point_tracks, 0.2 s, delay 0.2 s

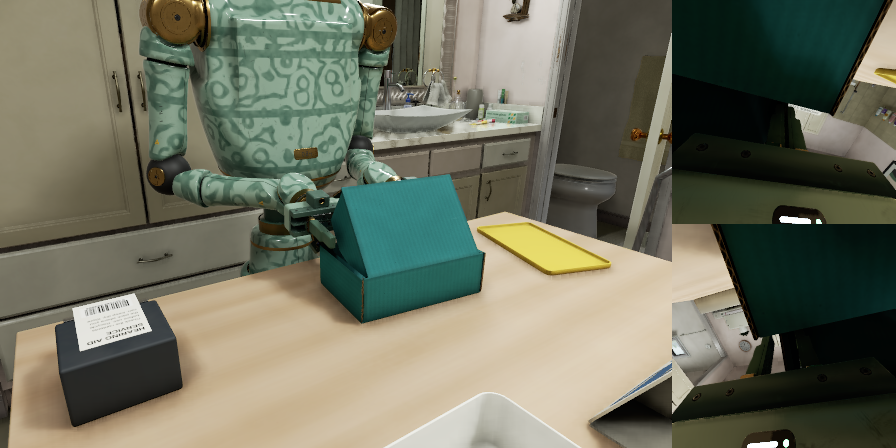R 8 23 737, 44 39 -81, 90 -15 42, 30. L 196 -9 823, 50 39 -77, 86 -10 51, 2. Base. Camera 372, 0 -94 -33
0: (310.9, 210.5, 0.834)
1: (326.2, 239.5, 0.727)
2: (353.3, 234.5, 0.747)
10: (401.4, 195.5, 0.915)
11: (446.1, 217.3, 0.828)
12: (437.3, 218.5, 0.817)
base: (0.000, 0.000, 0.000)

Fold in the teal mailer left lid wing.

0: (303.0, 206.4, 0.851)
1: (319.0, 233.5, 0.744)
2: (345.2, 229.0, 0.766)
10: (401.4, 195.5, 0.915)
11: (445.9, 217.2, 0.828)
12: (437.8, 218.2, 0.818)
